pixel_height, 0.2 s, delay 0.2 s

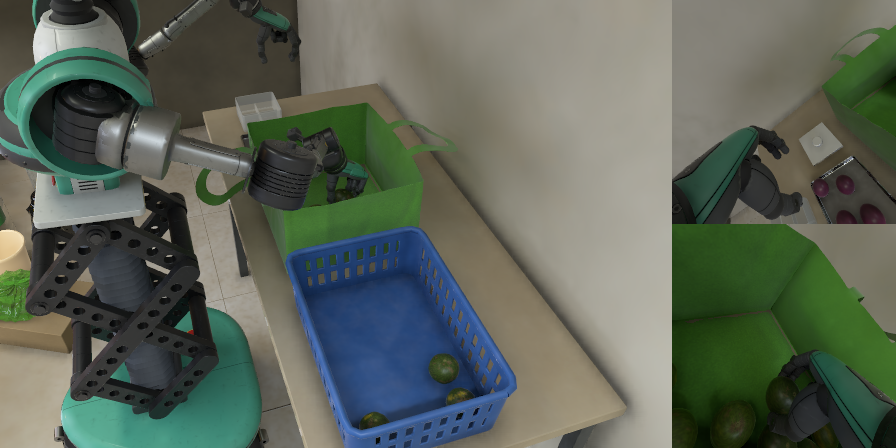R 11 929 1147, -8 99 -9, 67 12 73, 46, tips 15 17 124, 24 77 125, 7 78 125, -10 42 56, -22 41 51. L -153 722 1476, -1 100 -1, -96 -1 -29, 57, tips 15 -11 124, 24 -82 126, 6 -83 125, -10 -41 66, -21 -40 59. Base. Camera 990, 0 66 75, 100 0 0

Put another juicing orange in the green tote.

R341209025500500499503t500499500i500501500m500502500r500500500l501500501 L277056268500500500501t500500500m500500500r500500500l500500500 B500500500
